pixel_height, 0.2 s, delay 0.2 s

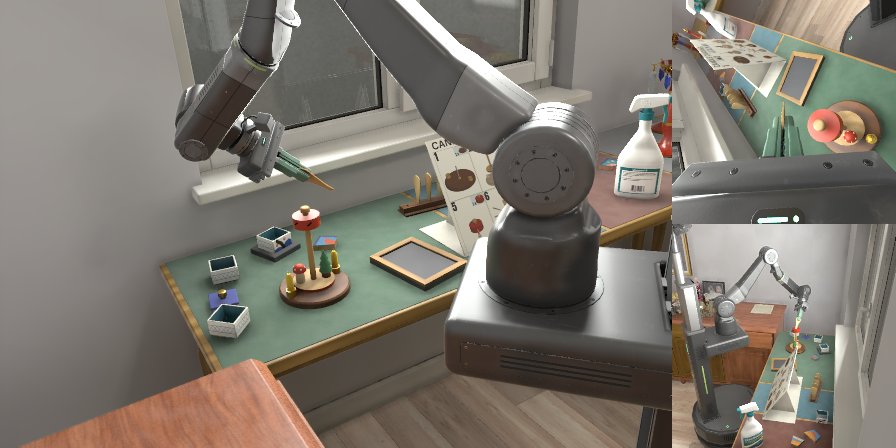R -101 397 1063, 69 67 27, -25 58 -78, 2. Base. Camera 645, -4 43 90, 100 9 0

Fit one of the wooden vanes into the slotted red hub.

R268182262515477478498 B500500500
